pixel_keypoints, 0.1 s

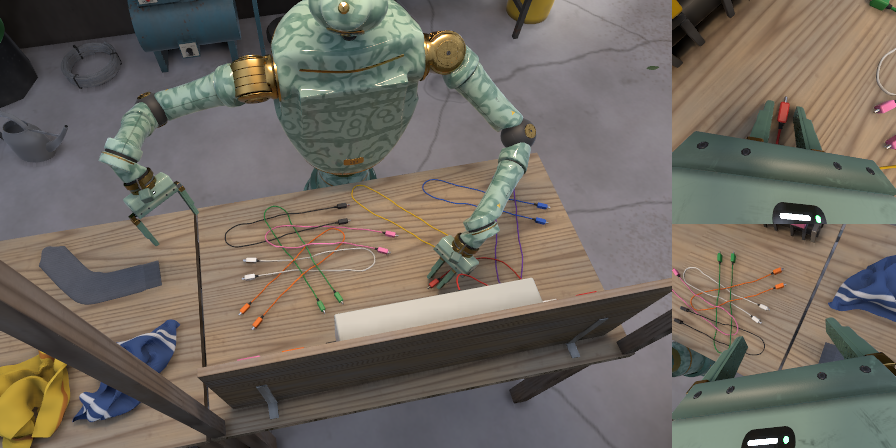R -396 2 1217, 38 73 57, -69 63 -35, 110. L 281 156 1390, -45 72 53, -63 -67 39, 28. Base. Camera 1320, -1 -49 -87

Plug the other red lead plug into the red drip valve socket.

R310444500 L622539509592574508604593508 B500500500
